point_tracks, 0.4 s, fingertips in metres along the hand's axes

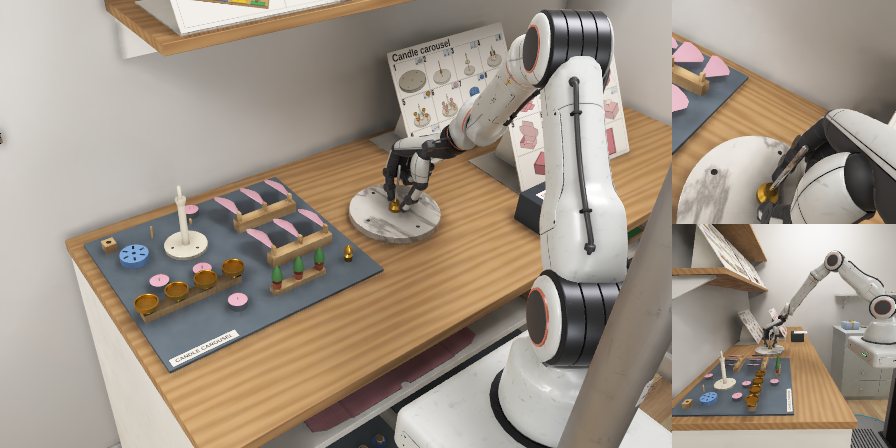R 149 -60 1503, -20 83 52, -54 -53 65, 13, tips 29 42 177, 30 89 178, 9 62 106, -14 57 97, -31 56 87. Base. Camera 898, 4 -80 -60
0: (413.6, 150.2, 1.440)
1: (404.4, 200.6, 1.492)
2: (395.7, 193.3, 1.514)
3 thumb: (0.029, 0.042, 0.177)
4 index: (0.030, 0.089, 0.178)
5 middle: (0.009, 0.062, 0.106)
6 ring: (-0.014, 0.057, 0.097)
7 little: (-0.031, 0.056, 0.087)
base: (0.000, 0.000, 0.000)

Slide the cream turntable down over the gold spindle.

0: (415.6, 133.4, 1.415)
1: (406.1, 185.1, 1.467)
2: (397.4, 178.1, 1.488)
3 thumb: (0.030, 0.042, 0.177)
7 little: (-0.031, 0.056, 0.086)
